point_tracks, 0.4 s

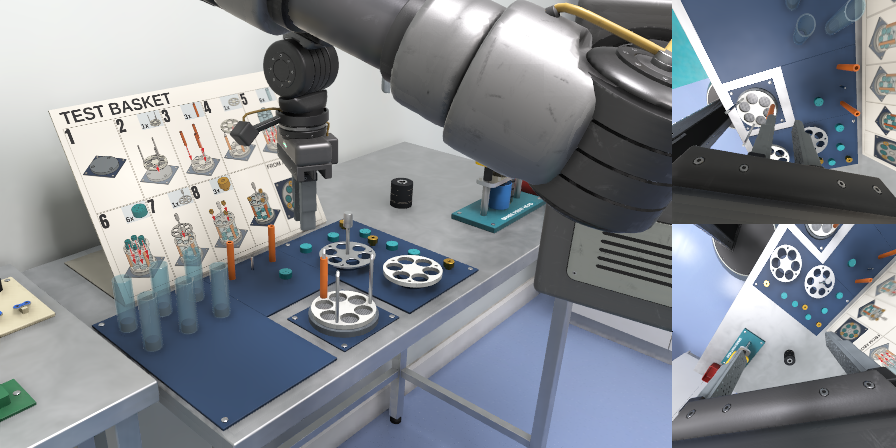R 139 -222 1036, -1 91 41, -99 5 -13, 110. L -44 -11 915, 0 91 41, -31 -39 87, 24. Base. Camera 492, 1 -91 -42
0: (427.7, 2.9, 0.986)
1: (462.4, 81.6, 1.044)
2: (382.4, 83.5, 1.027)
10: (301.7, 132.1, 0.866)
11: (299.4, 209.5, 0.934)
12: (307.8, 221.5, 0.896)
base: (0.000, 0.000, 0.000)

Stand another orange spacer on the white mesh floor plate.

0: (427.1, 3.2, 0.987)
1: (461.9, 81.9, 1.045)
2: (381.9, 83.8, 1.028)
10: (249.5, 136.1, 0.909)
11: (250.8, 209.4, 0.978)
12: (257.0, 221.3, 0.939)
